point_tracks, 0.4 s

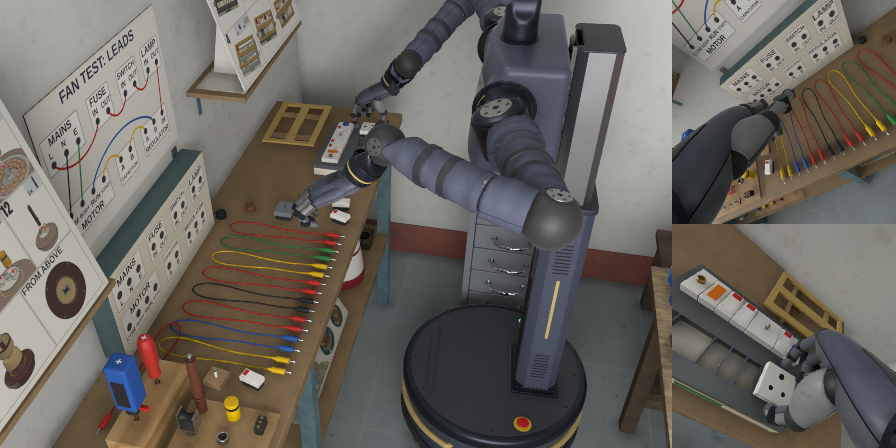R 93 -283 2084, 2 78 63, -97 -14 21, 33, tips 15 14 124, 15 79 126, 7 45 70, -10 41 62, -22 40 55. L -8 -4 1409, 3 78 63, 98 9 -17, 0, tips 64 -96 80, 23 -80 105, 5 -84 111, -13 -78 106, -31 -69 91. Base. Camera 1947, -3 -78 -63
0: (367.9, 86.5, 2.009)
1: (376.6, 125.2, 2.079)
2: (358.6, 123.1, 2.090)
3: (0.015, 0.014, 0.124)
4: (0.015, 0.079, 0.126)
5: (0.007, 0.045, 0.070)
6: (-0.010, 0.041, 0.062)
7: (-0.022, 0.040, 0.055)
10: (328.5, 169.9, 1.333)
11: (336.1, 221.5, 1.407)
12: (326.0, 220.6, 1.410)
13: (0.064, -0.096, 0.080)
14: (0.023, -0.080, 0.105)
15: (0.005, -0.084, 0.111)
16: (-0.013, -0.078, 0.106)
17: (-0.031, -0.069, 0.091)
base: (0.000, 0.000, 0.000)

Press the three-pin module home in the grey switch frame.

0: (367.8, 82.2, 2.002)
1: (374.7, 120.7, 2.074)
2: (361.1, 119.1, 2.083)
3: (0.015, 0.021, 0.124)
4: (0.015, 0.069, 0.126)
5: (0.006, 0.044, 0.074)
6: (-0.010, 0.040, 0.066)
7: (-0.021, 0.039, 0.059)
10: (328.7, 169.9, 1.333)
11: (336.3, 221.5, 1.407)
12: (326.1, 220.6, 1.410)
13: (0.065, -0.096, 0.079)
14: (0.023, -0.081, 0.105)
base: (0.000, 0.000, -0.001)
